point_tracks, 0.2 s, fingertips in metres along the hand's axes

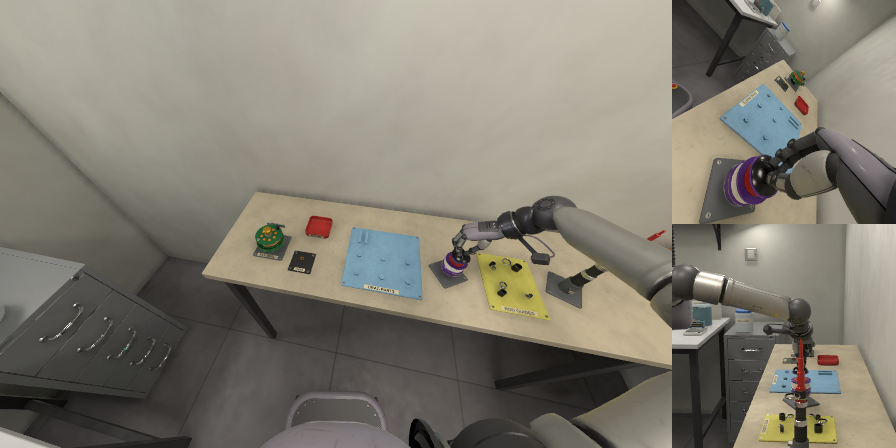R 342 74 601, -1 65 76, -93 -28 23, 3, tips 12 30 104, 20 46 105, 5 46 105, -8 36 47. Base. Camera 621, 0 -66 -75
0: (485.6, 221.3, 0.511)
1: (467.1, 252.1, 0.599)
2: (457.8, 249.4, 0.604)
3 thumb: (0.012, 0.030, 0.104)
4 index: (0.020, 0.046, 0.105)
5 middle: (0.005, 0.046, 0.105)
6 ring: (-0.008, 0.036, 0.047)
base: (0.000, 0.000, 0.000)

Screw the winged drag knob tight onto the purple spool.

0: (485.1, 221.0, 0.512)
1: (466.1, 251.6, 0.601)
2: (458.2, 249.3, 0.605)
3 thumb: (0.013, 0.040, 0.101)
4 index: (0.019, 0.042, 0.104)
5 middle: (0.005, 0.042, 0.103)
